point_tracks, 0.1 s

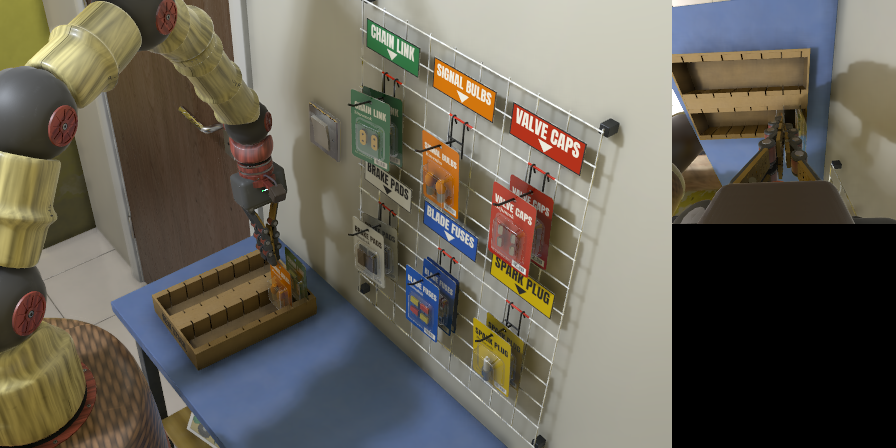R -125 55 1688, 11 85 52, 83 -37 42, 0. Base. Camera 1249, -1 -77 -64
0: (260.5, 197.8, 1.626)
1: (265.7, 253.6, 1.684)
2: (274.8, 249.6, 1.692)
base: (0.000, 0.000, 0.000)

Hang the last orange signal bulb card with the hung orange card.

0: (260.1, 194.0, 1.621)
1: (265.4, 250.1, 1.679)
2: (274.3, 246.1, 1.687)
